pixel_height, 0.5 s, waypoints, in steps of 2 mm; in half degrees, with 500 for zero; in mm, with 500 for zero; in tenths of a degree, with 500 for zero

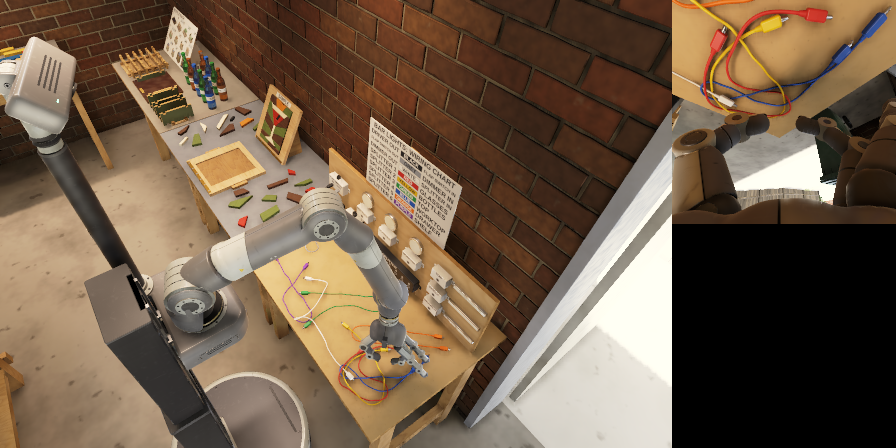R 164 1337 612, 1 95 -32, 96 -10 -26, 32, tips 0 -30 157, 30 124 157, 0 25 160, -30 124 157. Base. Camera 2280, 0 74 67, 100 0 0

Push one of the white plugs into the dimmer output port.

R367358471489447500490t500505501i500500500m500497500r500500500 B500500500
